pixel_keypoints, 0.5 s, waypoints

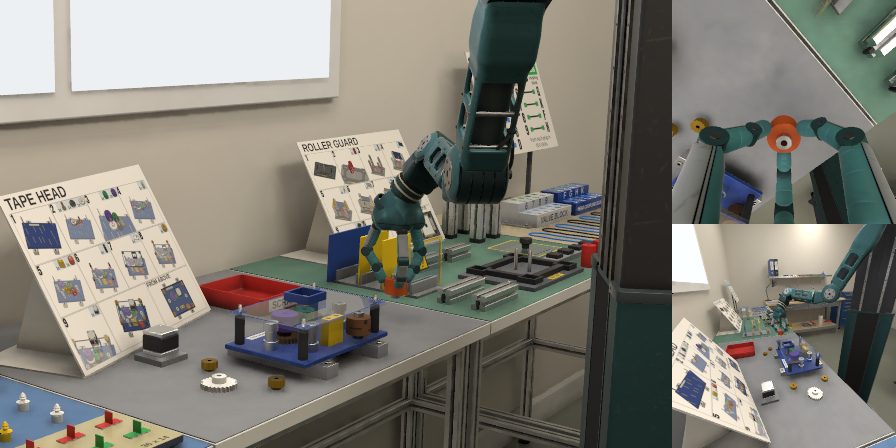R 110 97 2036, -3 98 19, 93 9 -36, 35, tips 0 -26 151, 22 13 151, -23 13 151. Base. Camera 1401, 3 -98 -19

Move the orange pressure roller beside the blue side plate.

R512446477501542476521546478t500507498i491495497m510494496
